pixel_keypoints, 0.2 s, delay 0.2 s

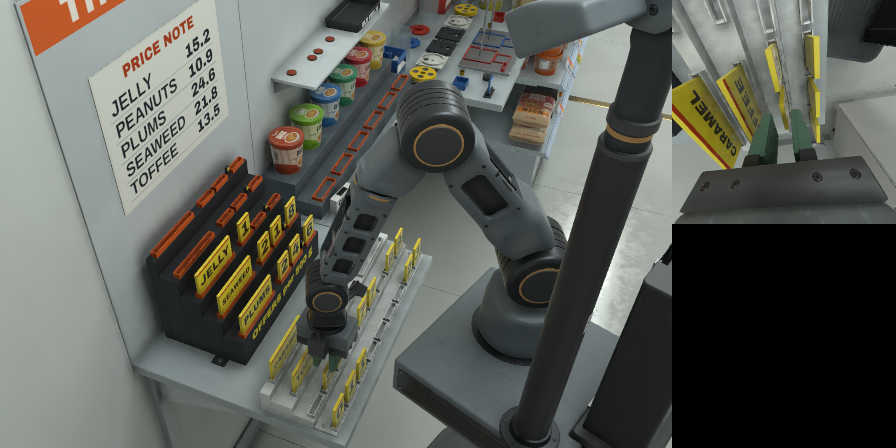R -15 242 1236, 0 75 66, 92 26 -30, 20. Base. Camera 1897, 0 -75 -66

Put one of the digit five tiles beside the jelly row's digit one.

R491644512483703510499713512 B500500500
